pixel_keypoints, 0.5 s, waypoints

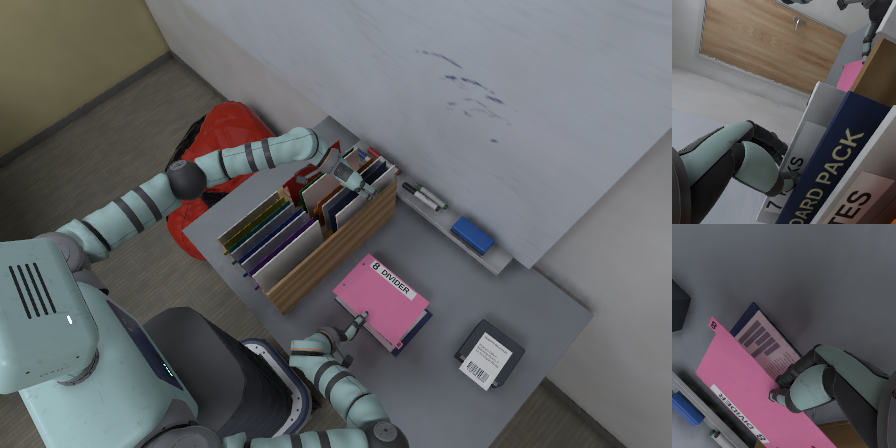R 73 237 1043, 70 -63 32, 5 50 87, 0, tips 14 33 104, 18 42 105, 3 42 105. L 78 -79 1032, 57 33 75, -61 -44 66, 15, tips 13 -25 104, 18 -53 105, 3 -53 105. Base. Camera 1872, -8 -45 -89

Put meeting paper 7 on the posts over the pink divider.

R495686500t505530483i497480489m501490494 L503423499526450497533456502t500496500i500503500m500504500 B500500500
